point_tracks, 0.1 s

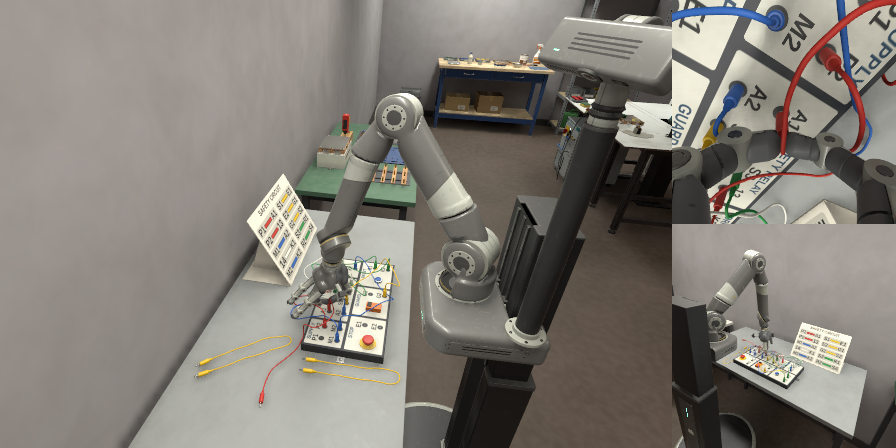R -25 261 1344, -7 78 62, -94 15 -29, 0, tips 0 -14 158, 30 122 160, 0 9 160, -30 121 160. Base. Camera 1844, 2 -86 -51
0: (329.5, 276.2, 1.269)
1: (330.2, 300.8, 1.347)
2: (324.5, 302.0, 1.341)
3: (0.000, -0.014, 0.158)
4: (0.030, 0.122, 0.160)
5: (0.000, 0.009, 0.160)
6: (-0.030, 0.121, 0.160)
base: (0.000, 0.000, 0.000)

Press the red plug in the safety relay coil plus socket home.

0: (329.7, 278.3, 1.272)
1: (330.3, 302.5, 1.351)
2: (324.6, 303.7, 1.345)
3: (0.000, -0.011, 0.156)
4: (0.030, 0.119, 0.161)
5: (0.000, 0.003, 0.157)
6: (-0.030, 0.118, 0.162)
